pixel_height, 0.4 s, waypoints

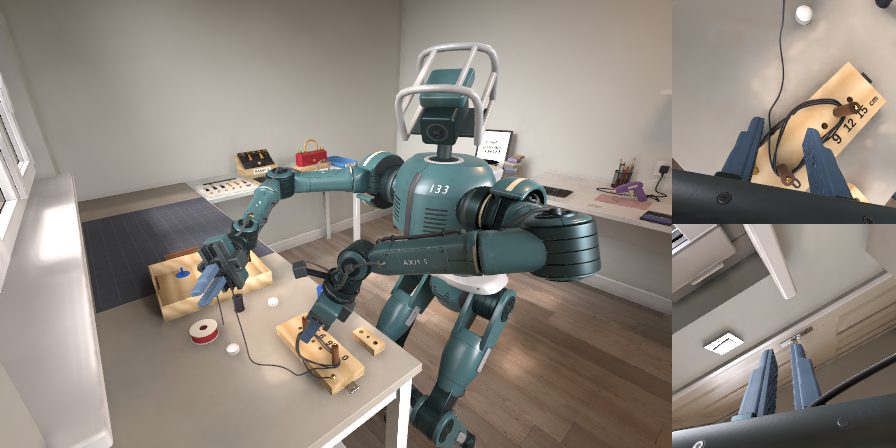R -252 350 506, -14 11 -98, 29 95 7, 14. L -66 476 558, -47 87 17, 32 -1 95, 38. Base. Camera 604, -1 39 92, 100 3 0

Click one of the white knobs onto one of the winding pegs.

R212327181550480508538 L379313187508506520500 B500500500
